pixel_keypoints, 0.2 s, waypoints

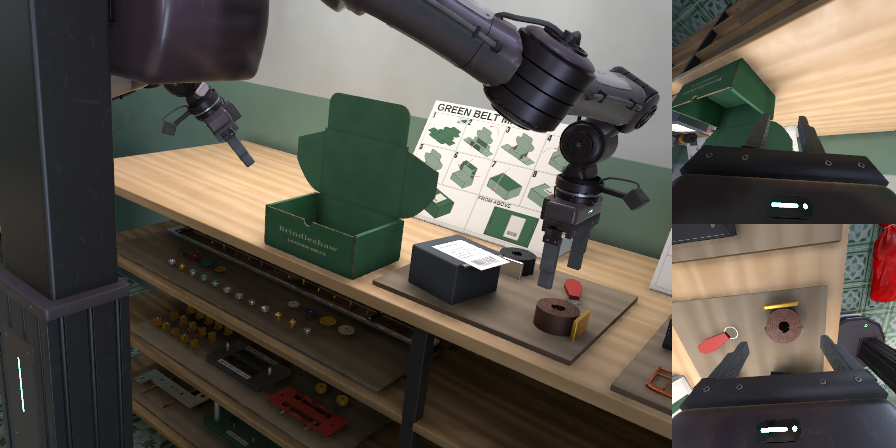R 358 74 1011, -8 94 34, -66 21 -72, 104. L -190 -140 1334, 51 72 48, -35 -33 88, 40. Base. Camera 1282, 8 -94 -33

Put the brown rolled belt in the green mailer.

R741462499739555499710585496 L373330500405393500411403499 B500500500
